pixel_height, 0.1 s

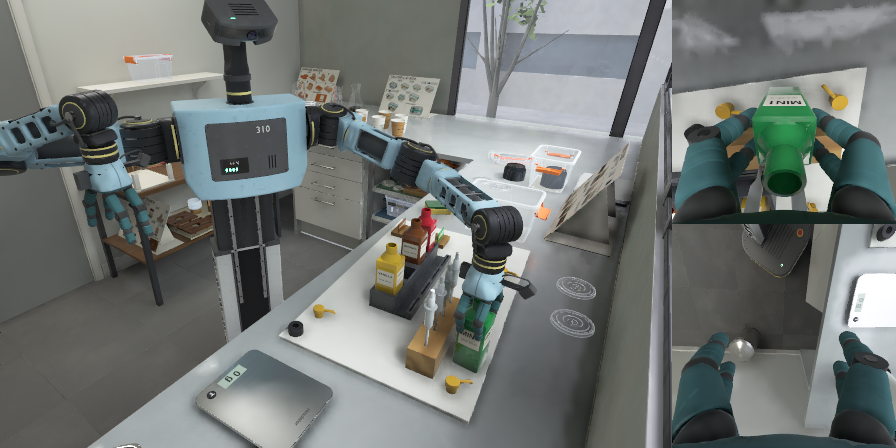R -427 367 725, 0 100 0, 84 0 -54, 112, tips 19 -66 131, 19 66 131, -19 66 131, -19 -66 131. L 286 552 657, -1 100 0, -63 0 -77, 48, tips 19 32 130, 19 -32 131, -19 -31 131, -19 33 131. Base. Camera 667, 0 45 89, 100 0 0

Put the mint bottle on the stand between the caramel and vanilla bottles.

R118224300i500500500m500500500r500500500 L475321116499499500485t500469489i500547476m500546477r500453477 B500500500
